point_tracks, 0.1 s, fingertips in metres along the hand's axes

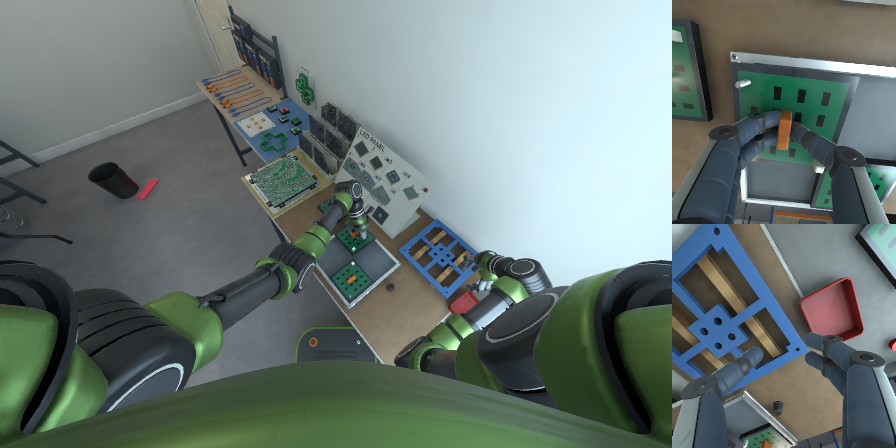R 468 186 789, 0 50 87, 19 85 -49, 46, tips 0 -32 145, 12 31 147, -12 31 147. L 82 41 950, -2 47 88, 62 70 -36, 5, tips 0 12 143, 12 -10 146, -12 -10 146. Base. Head 0 60. Camera 1756, 0 -50 -87
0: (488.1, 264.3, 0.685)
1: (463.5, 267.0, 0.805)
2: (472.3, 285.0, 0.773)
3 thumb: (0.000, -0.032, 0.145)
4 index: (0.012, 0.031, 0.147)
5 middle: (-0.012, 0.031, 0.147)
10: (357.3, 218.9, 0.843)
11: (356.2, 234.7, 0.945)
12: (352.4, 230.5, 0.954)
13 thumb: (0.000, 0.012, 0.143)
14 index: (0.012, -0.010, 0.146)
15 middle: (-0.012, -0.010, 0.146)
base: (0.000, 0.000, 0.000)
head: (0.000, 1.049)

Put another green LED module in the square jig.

4 index: (0.012, 0.031, 0.146)
5 middle: (-0.012, 0.031, 0.146)
10: (357.8, 219.3, 0.844)
11: (355.9, 234.3, 0.947)
12: (352.8, 230.9, 0.954)
13 thumb: (0.000, -0.019, 0.124)
14 index: (0.012, 0.018, 0.129)
15 middle: (-0.012, 0.019, 0.129)
head: (-0.001, 1.049)
